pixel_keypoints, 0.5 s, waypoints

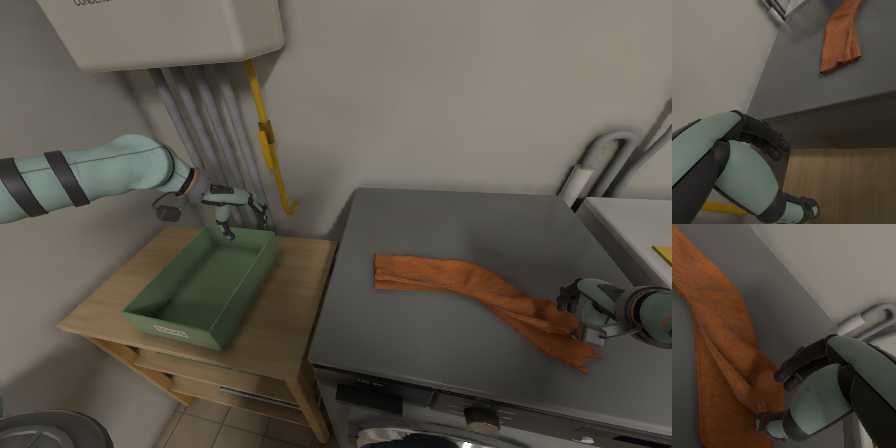R 376 153 403, 10 73 67, 29 -67 68, 34, tips 13 16 104, 18 62 105, 3 63 105. L -185 10 522, 9 76 64, -84 40 -37, 52, tips 13 -7 104, 18 -71 105, 3 -72 105. Base. Head 24 28. Camera 1305, -8 -77 -63

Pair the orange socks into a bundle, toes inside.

R763592565725677551716629552t500500500i500500500m500500500 L389429500395515502426496498t500500500i500500500m500499500 B500500500
